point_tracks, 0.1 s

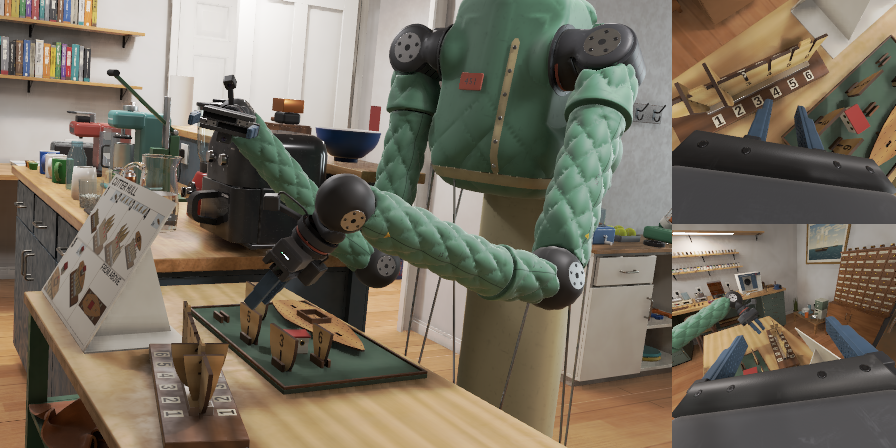R -235 -199 1601, -2 22 -97, -97 -23 -3, 110. L -118 114 1219, -63 69 35, 40 -10 91, 32. Base. Camera 466, 9 -98 -15
0: (229.1, 119.8, 1.718)
1: (250.9, 132.9, 1.603)
2: (188.8, 117.8, 1.599)
10: (306.9, 243.8, 1.177)
11: (267.2, 293.5, 1.243)
12: (250.9, 299.7, 1.195)
base: (0.000, 0.000, 0.000)

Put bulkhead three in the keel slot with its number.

0: (229.1, 119.7, 1.718)
1: (250.9, 132.9, 1.603)
2: (188.8, 117.8, 1.599)
10: (311.5, 245.5, 1.187)
11: (278.7, 293.6, 1.262)
12: (258.3, 298.8, 1.219)
